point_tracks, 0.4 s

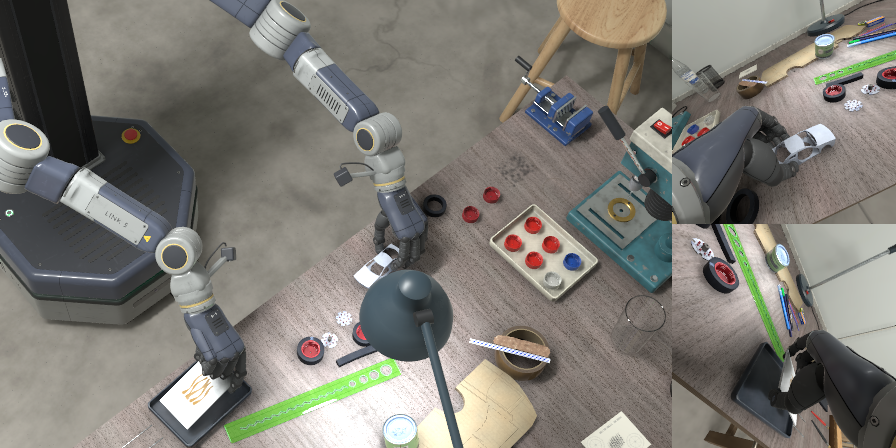R -204 257 1824, -22 78 58, 78 50 -38, 34, tips 15 16 124, 15 83 125, 6 46 63, -10 42 56, -22 42 51. L 100 61 1997, -18 72 66, -65 -60 48, 31, tips 15 -21 125, 20 -67 125, 4 -67 125, -12 -65 121, -28 -63 109. Camera 1747, 7 -52 -85
0: (227.0, 322.1, 1.755)
1: (203.9, 364.7, 1.835)
2: (227.0, 382.2, 1.814)
3: (0.015, 0.016, 0.124)
4: (0.015, 0.083, 0.125)
5: (0.006, 0.046, 0.063)
6: (-0.010, 0.042, 0.056)
7: (-0.022, 0.042, 0.051)
10: (402.8, 208.5, 1.917)
11: (379.6, 247.3, 2.009)
12: (397.7, 263.8, 1.985)
13: (0.015, -0.021, 0.125)
14: (0.020, -0.067, 0.125)
15: (0.004, -0.067, 0.125)
16: (-0.012, -0.065, 0.121)
17: (-0.028, -0.063, 0.109)

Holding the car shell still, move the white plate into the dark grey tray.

0: (226.1, 327.4, 1.773)
1: (207.4, 372.0, 1.850)
2: (223.8, 384.1, 1.836)
3: (0.016, 0.030, 0.122)
4: (0.016, 0.066, 0.123)
5: (0.006, 0.045, 0.063)
6: (-0.010, 0.042, 0.057)
7: (-0.021, 0.041, 0.051)
10: (402.8, 208.6, 1.918)
11: (382.2, 249.9, 2.006)
12: (394.9, 261.5, 1.989)
13: (0.015, -0.038, 0.121)
14: (0.021, -0.059, 0.123)
15: (0.004, -0.062, 0.124)
16: (-0.012, -0.063, 0.121)
